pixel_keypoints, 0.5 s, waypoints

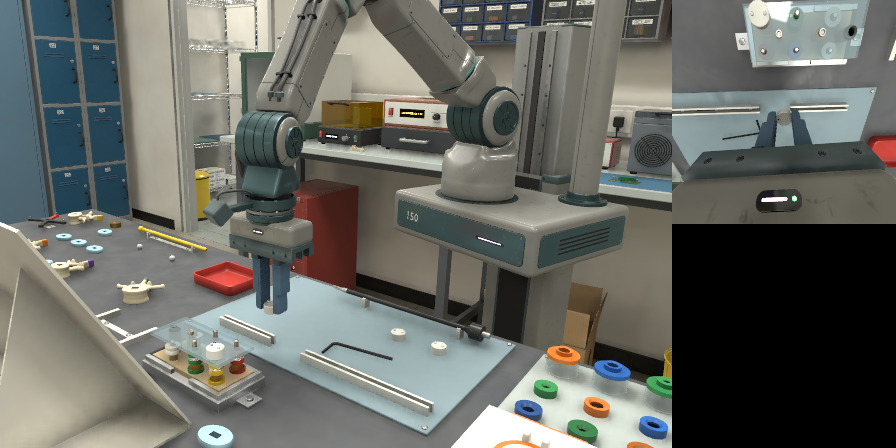R -90 108 756, -2 96 27, -82 -17 55, 21. Camera 385, 2 -96 -27

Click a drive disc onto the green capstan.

R360498390369639401359632388
